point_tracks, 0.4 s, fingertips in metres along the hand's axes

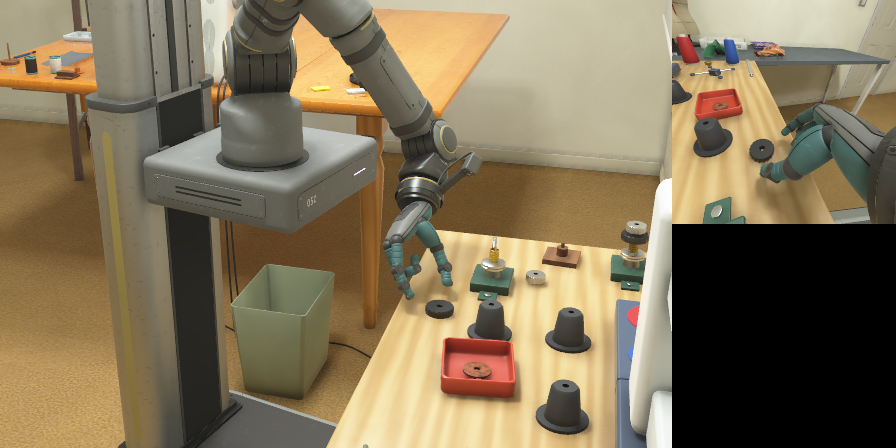R 117 78 1159, 36 91 -20, -83 22 -52, 33, tips 13 8 104, 13 70 105, 5 36 62. Base. Camera 544, 0 -92 -38
0: (390.9, 199.4, 1.182)
1: (441.6, 278.5, 1.173)
2: (410.0, 288.9, 1.145)
3 thumb: (0.013, 0.008, 0.104)
4 index: (0.013, 0.070, 0.105)
5 middle: (0.005, 0.036, 0.062)
base: (0.000, 0.000, 0.000)

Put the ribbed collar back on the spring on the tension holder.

0: (400.2, 216.1, 1.170)
1: (451.6, 296.1, 1.160)
2: (419.8, 307.1, 1.133)
5 middle: (0.005, 0.036, 0.061)
